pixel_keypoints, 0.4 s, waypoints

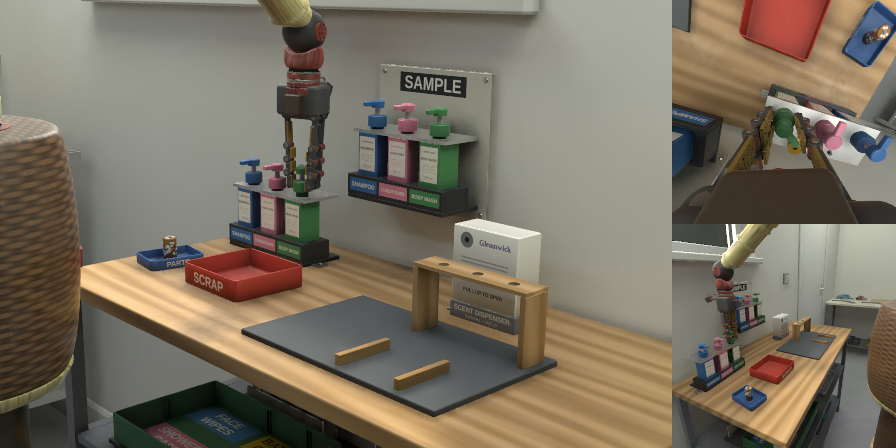R -65 -88 1866, -2 97 24, -89 -13 44, 33. Base. Camera 517, 1 -97 -23

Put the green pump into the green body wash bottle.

R466337500480432499450427501 B500501500
